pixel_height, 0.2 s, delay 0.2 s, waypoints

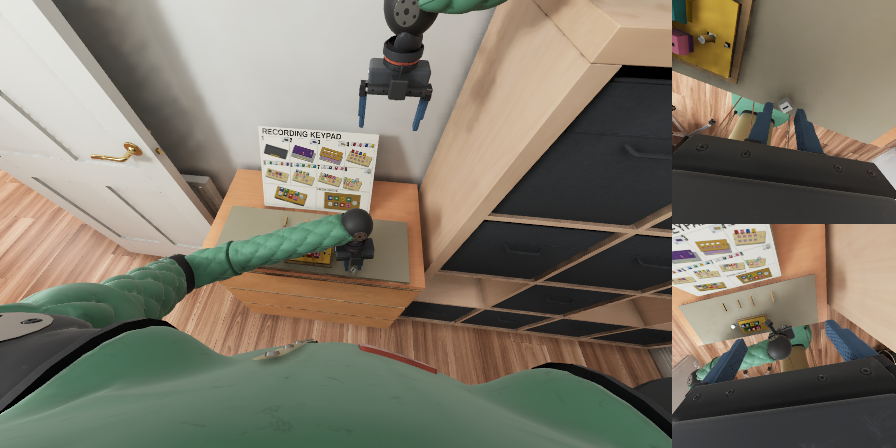R 118 344 495, 0 100 0, 100 0 -10, 110. L 54 755 324, 1 99 -14, 100 1 7, 31. Camera 804, 0 84 54, 100 0 0

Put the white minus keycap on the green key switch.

R388121461500500500500 L352269036500496499500
